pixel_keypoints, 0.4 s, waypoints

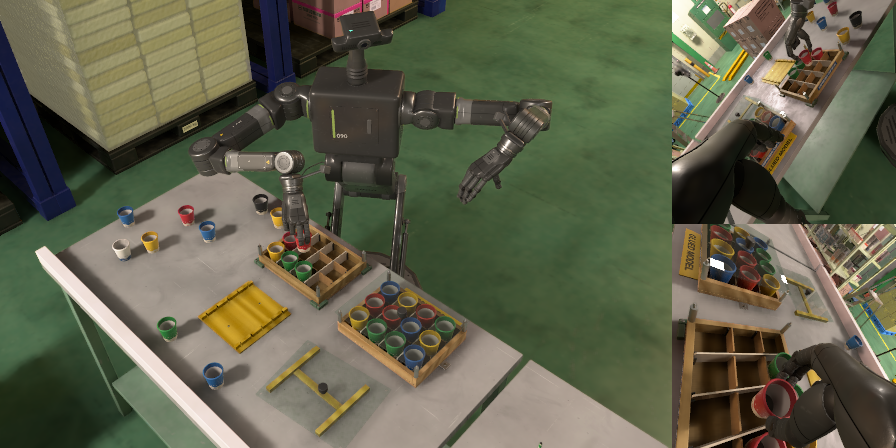R -98 32 1929, 4 74 67, 14 66 -74, 40, tips 14 19 125, 23 74 125, 6 74 125, -10 41 60, -21 41 54. L 402 -94 1810, 4 75 66, 94 -25 22, 96, tips 15 12 123, 21 -106 124, 4 -106 125, -13 -107 122, -28 -104 102. Base. Camera 2265, -4 -75 -66

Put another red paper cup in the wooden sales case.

R463475506466513503467528509t500505500i501499500m500498499r500500501l500500500 L646396500 B500500500
